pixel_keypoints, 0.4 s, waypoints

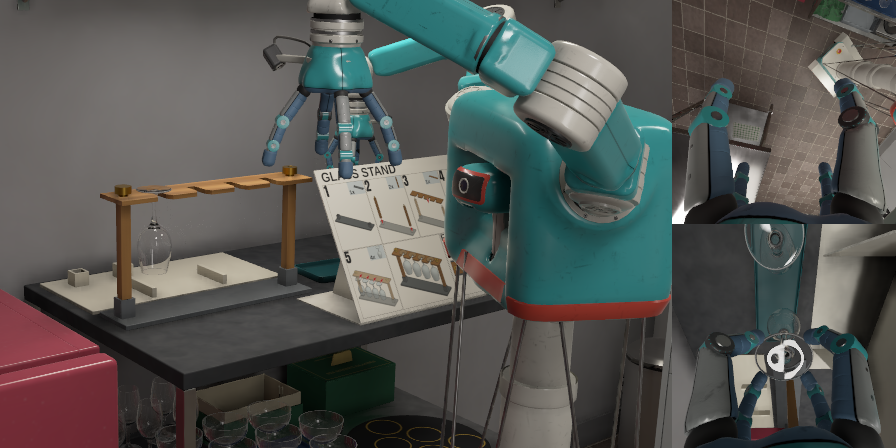R 36 -106 2342, -3 97 22, -10 22 -97, 60, tips 0 -37 123, 37 0 123, 0 37 123, -37 0 123. L -4 -77 1276, -3 97 23, -19 -23 95, 126, tips 0 73 123, 73 0 123, 0 -73 123, -73 0 123. Base. Camera 656, 3 -97 -23

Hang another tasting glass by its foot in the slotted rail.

R498304435499391434495399438t500502500i495500499m500495499r505500499 L499240500 B500500500
